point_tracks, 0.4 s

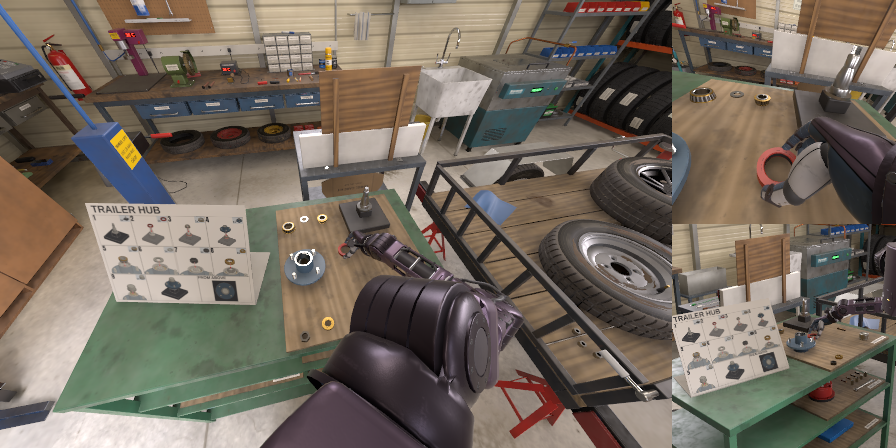R 36 86 778, -51 56 65, 8 -73 68, 32, tips 13 8 105, 13 69 105, 5 37 54, -8 34 49, -18 33 44. Base. Head -57 47. Camera 1514, 0 -68 -73
0: (366.1, 229.0, 0.699)
1: (345.0, 253.8, 0.760)
2: (345.7, 241.9, 0.795)
3: (0.013, 0.008, 0.105)
4: (0.013, 0.069, 0.105)
5: (0.005, 0.037, 0.054)
6: (-0.008, 0.034, 0.049)
7: (-0.018, 0.033, 0.044)
base: (0.000, 0.000, 0.000)
head: (-0.992, 0.817)

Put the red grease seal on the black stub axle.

0: (370.6, 212.0, 0.667)
1: (347.9, 236.3, 0.737)
2: (349.2, 228.0, 0.762)
3: (0.013, 0.024, 0.103)
4: (0.014, 0.053, 0.103)
5: (0.005, 0.038, 0.053)
6: (-0.008, 0.034, 0.048)
7: (-0.018, 0.034, 0.043)
